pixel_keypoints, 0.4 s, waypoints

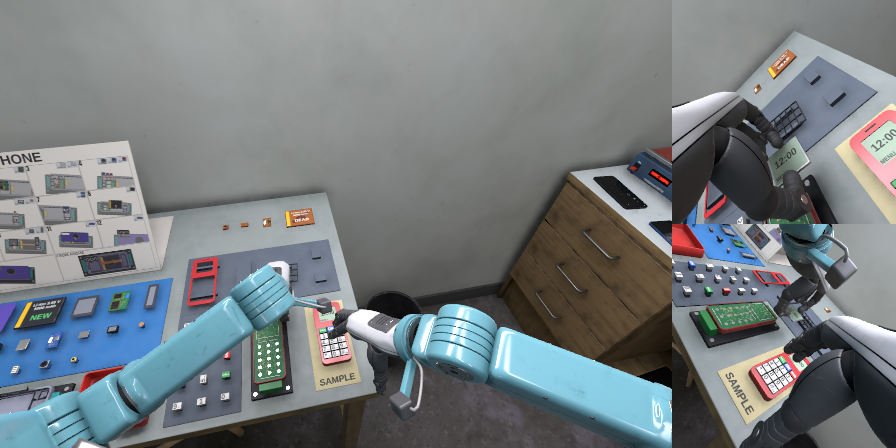R 35 225 549, -17 74 65, -63 -59 51, 96, tips 15 -12 123, 21 106 124, 4 106 125. L -106 156 665, -1 68 73, 19 72 -67, 19, tips 17 -23 107, 17 -70 108, 6 -44 64. Base. Camera 1455, 0 -71 -71

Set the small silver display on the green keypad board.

R537639500 L419602463430657476430640462t500495498i501506498m500500499 B500500500
